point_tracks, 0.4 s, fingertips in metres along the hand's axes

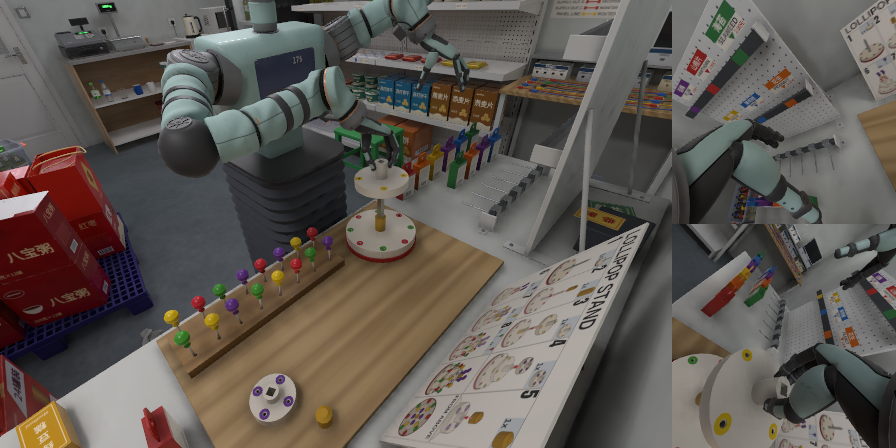R 103 -137 730, 18 90 39, 94 -28 21, 22, tips 13 21 104, 19 56 105, 3 55 105. L 250 -327 762, 7 79 61, -96 -12 26, 81, tips 13 10 103, 18 -89 104, 3 -90 105. Base. Camera 577, -7 -79 -61
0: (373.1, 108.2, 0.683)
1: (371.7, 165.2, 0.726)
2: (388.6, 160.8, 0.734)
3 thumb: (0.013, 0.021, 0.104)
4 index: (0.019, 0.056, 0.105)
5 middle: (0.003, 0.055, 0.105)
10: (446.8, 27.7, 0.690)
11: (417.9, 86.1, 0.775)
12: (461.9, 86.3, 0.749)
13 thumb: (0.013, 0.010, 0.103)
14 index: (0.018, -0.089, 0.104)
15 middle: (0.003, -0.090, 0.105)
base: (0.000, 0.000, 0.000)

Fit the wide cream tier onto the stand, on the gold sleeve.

0: (373.2, 132.6, 0.717)
1: (374.8, 185.0, 0.760)
2: (385.3, 182.1, 0.766)
3 thumb: (0.016, 0.047, 0.095)
4 index: (0.017, 0.038, 0.098)
5 middle: (0.004, 0.047, 0.102)
10: (446.7, 27.7, 0.690)
11: (417.9, 86.1, 0.775)
12: (461.9, 86.3, 0.749)
